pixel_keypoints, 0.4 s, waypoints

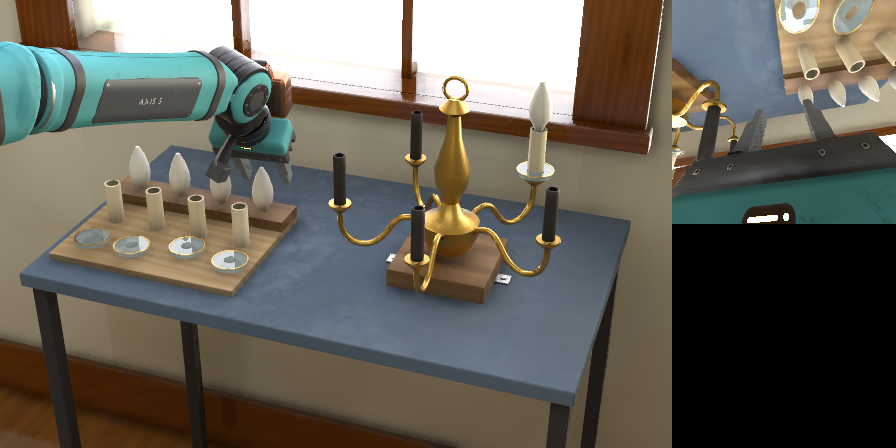R -104 -77 1673, 15 48 87, -96 -12 24, 52. Base. Camera 912, -1 -87 -49

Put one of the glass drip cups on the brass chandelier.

R395386495440454495388446496 B500500500
